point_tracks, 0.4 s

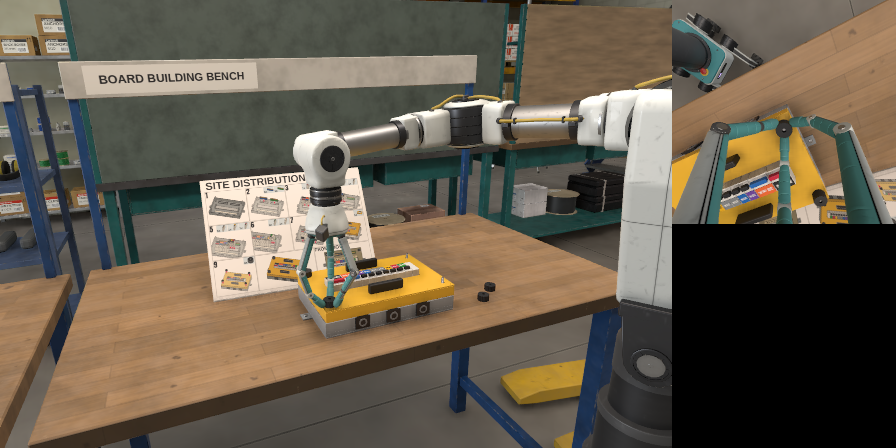R -13 153 907, 3 95 30, -82 -15 55, 19, tips 0 -16 199, 15 7 199, -13 9 199. Base. Camera 497, -3 -95 -30
0: (326.6, 243.1, 0.871)
1: (336.7, 301.4, 0.897)
2: (320.8, 296.7, 0.918)
3: (0.000, -0.016, 0.199)
4: (0.015, 0.007, 0.199)
5: (-0.013, 0.009, 0.199)
base: (0.000, 0.000, 0.000)

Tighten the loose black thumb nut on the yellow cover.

0: (326.7, 243.0, 0.872)
1: (328.1, 301.8, 0.896)
2: (329.3, 296.2, 0.920)
3: (0.000, -0.001, 0.194)
4: (-0.007, -0.001, 0.191)
5: (0.005, -0.005, 0.190)
